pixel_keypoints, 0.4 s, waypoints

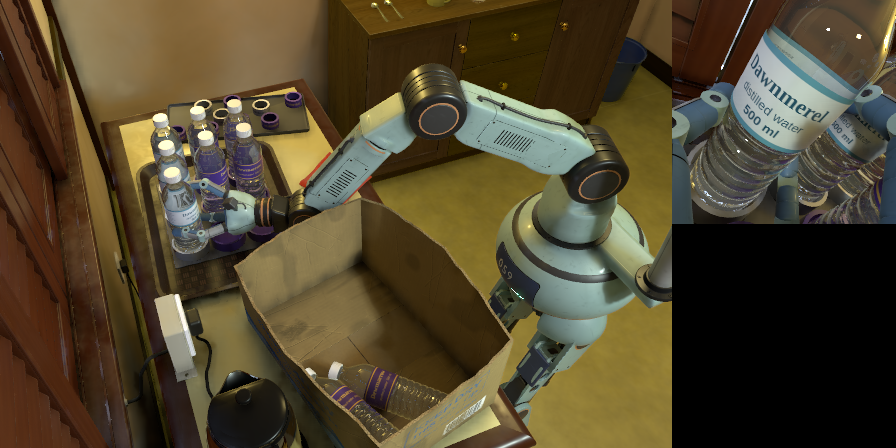R -310 -22 1286, -100 1 7, 3 -76 65, 71, tips 0 -48 151, 40 24 147, -28 21 149. Base. Camera 1021, 0 -69 -73

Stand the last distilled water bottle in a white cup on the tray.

R407481499346511496355456502t500492498i507504500m490505499 B500500500
